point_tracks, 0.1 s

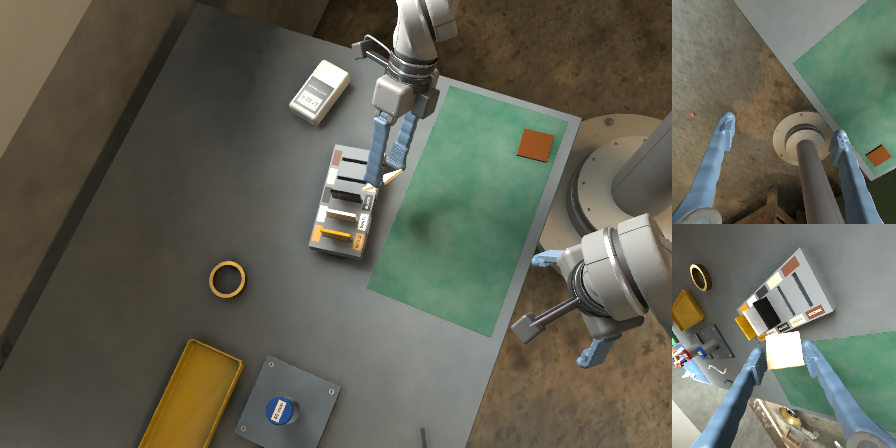R 77 -87 922, -15 73 67, 61 -46 64, 48. L 302 108 774, 13 28 95, -31 -90 31, 124. Camera 962, -14 -28 -95
0: (402.1, 99.1, 0.842)
1: (372.6, 175.5, 0.900)
2: (396.8, 157.9, 0.944)
10: (592.7, 290.8, 0.659)
11: (543.8, 255.6, 0.796)
12: (591.8, 360.1, 0.752)

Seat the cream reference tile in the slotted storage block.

0: (380.3, 90.7, 0.854)
1: (351.6, 164.6, 0.915)
2: (384.4, 156.5, 0.944)
